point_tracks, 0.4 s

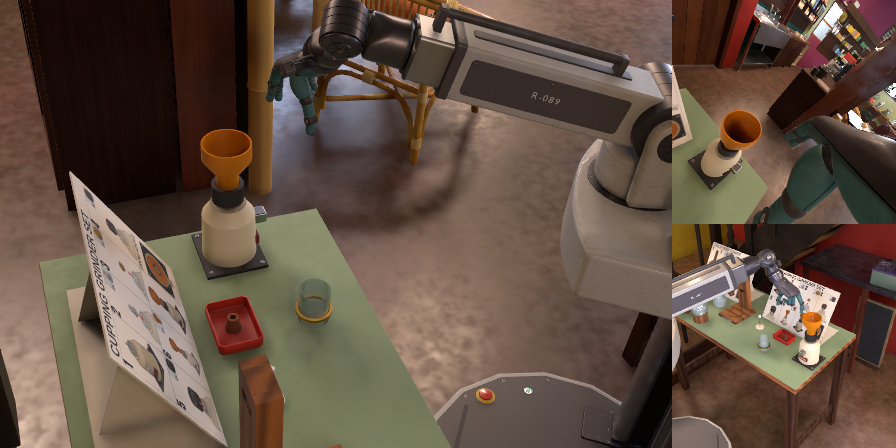R -75 -190 1450, -6 77 64, -56 -56 61, 93, tips 15 -10 122, 24 104 119, 6 105 123, -8 31 78, -18 32 70. Camera 1132, 6 -76 -64
0: (292.6, 46.2, 1.373)
1: (308.8, 126.4, 1.415)
2: (273.3, 94.5, 1.485)
3: (0.015, -0.010, 0.122)
4: (0.024, 0.104, 0.119)
5: (0.006, 0.105, 0.123)
6: (-0.008, 0.031, 0.078)
7: (-0.018, 0.032, 0.070)

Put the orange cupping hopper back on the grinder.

done
